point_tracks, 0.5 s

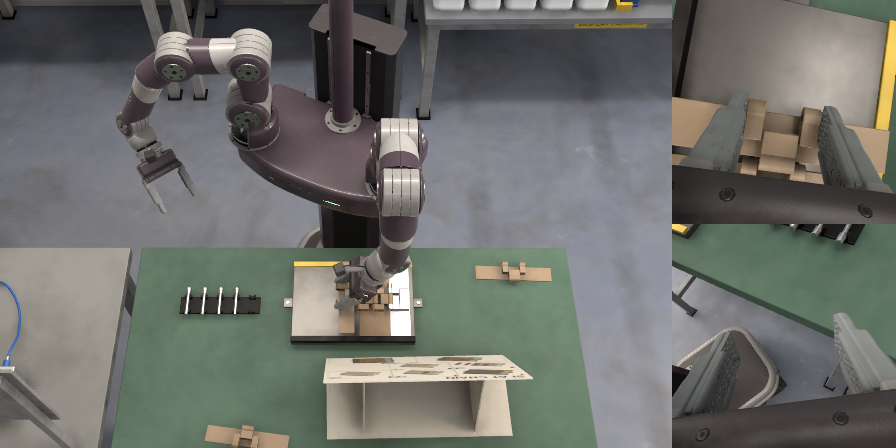R -400 -60 1978, 45 86 22, -82 50 -29, 77. L 13 168 1898, -52 43 74, 1 -86 51, 57. Base. Camera 1775, -2 -51 -86
0: (152.7, 157.2, 1.951)
1: (193.4, 189.7, 1.992)
2: (159.9, 208.6, 1.964)
10: (367.5, 273.4, 1.809)
11: (340.6, 278.3, 1.917)
12: (340.4, 306.9, 1.878)
base: (0.000, 0.000, 0.000)

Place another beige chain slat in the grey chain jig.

0: (152.7, 157.3, 1.951)
1: (193.4, 189.8, 1.992)
2: (159.9, 208.7, 1.964)
10: (366.0, 275.3, 1.820)
11: (339.3, 282.2, 1.926)
12: (339.1, 306.3, 1.893)
base: (0.000, 0.000, -0.001)
